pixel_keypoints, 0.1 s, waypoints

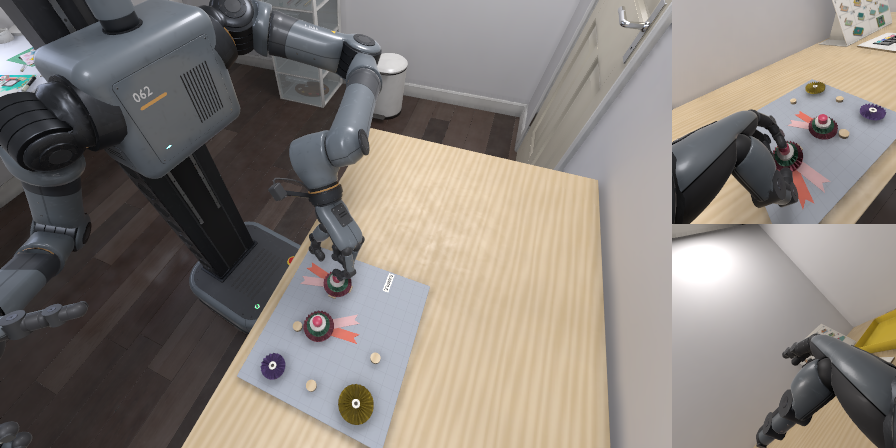R -299 136 311, 100 -7 2, 6 61 -79, 96, tips 17 -13 122, 29 106 124, 6 107 125, -18 107 121. L -14 85 623, -24 75 62, -78 -53 34, 17, tips 17 -23 107, 26 -69 109, 6 -44 75, -13 -40 67. Camera 602, -5 -59 -81

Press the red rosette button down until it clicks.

R110716500 L507498507484554508500573505t500500500i500500500m500500500r500500499
